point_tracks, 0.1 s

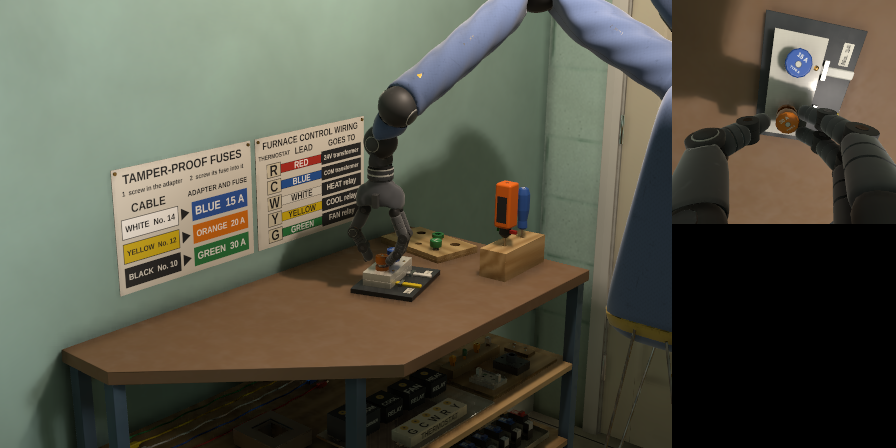R 102 69 2266, 1 96 29, 95 8 -30, 34, tips 0 -29 176, 15 27 178, -15 27 178. Camera 808, -1 -96 -29
0: (379.5, 202.6, 2.231)
1: (368.1, 251.8, 2.274)
2: (390.6, 253.8, 2.258)
3: (0.000, -0.029, 0.176)
4: (0.015, 0.027, 0.178)
5: (-0.015, 0.027, 0.178)

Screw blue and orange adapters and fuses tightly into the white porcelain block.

0: (379.8, 202.8, 2.229)
1: (368.2, 253.7, 2.260)
2: (391.2, 252.3, 2.268)
4: (0.015, 0.028, 0.178)
